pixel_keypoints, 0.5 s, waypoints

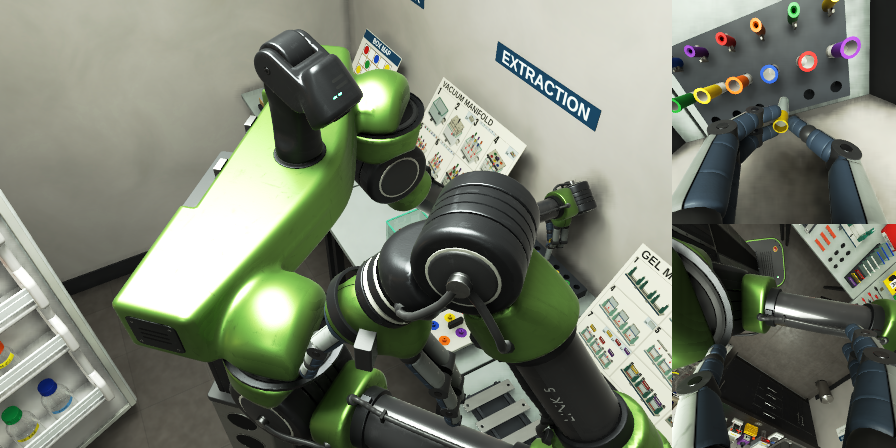R 43 157 562, 7 70 71, 95 17 -26, 126, tips 0 -75 146, 12 74 147, -12 74 147. L 620 47 1649, 7 71 70, -5 -70 72, 6, tips 0 12 145, 12 -12 146, -12 -12 146. Base. Camera 2148, -7 -70 -71

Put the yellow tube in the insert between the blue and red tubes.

R540629500 L722469491714513490715519493t500483492i500515494m500514494 B500500500
